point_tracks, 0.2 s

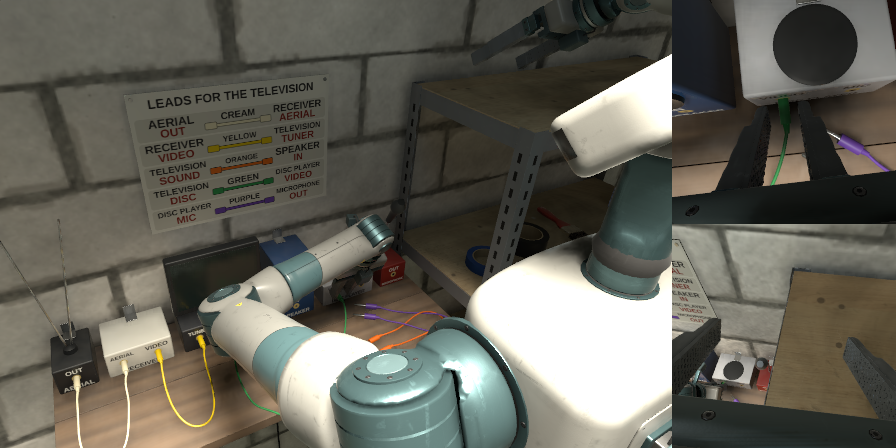R 326 -325 926, -53 16 83, 82 -14 55, 128. L 12 168 1181, -25 56 79, 87 -23 43, 30. Base. Camera 817, 3 -85 -52
0: (556.7, 27.0, 0.827)
1: (475.9, 56.1, 0.886)
2: (523.2, 60.0, 0.967)
10: (353.3, 266.8, 1.086)
11: (348.4, 287.2, 1.192)
12: (331.3, 292.9, 1.170)
base: (0.000, 0.000, 0.000)

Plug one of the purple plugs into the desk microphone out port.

0: (556.8, 27.0, 0.827)
1: (475.9, 56.1, 0.886)
2: (523.2, 60.0, 0.967)
10: (361.6, 256.7, 1.067)
11: (352.7, 278.5, 1.172)
12: (336.9, 285.7, 1.146)
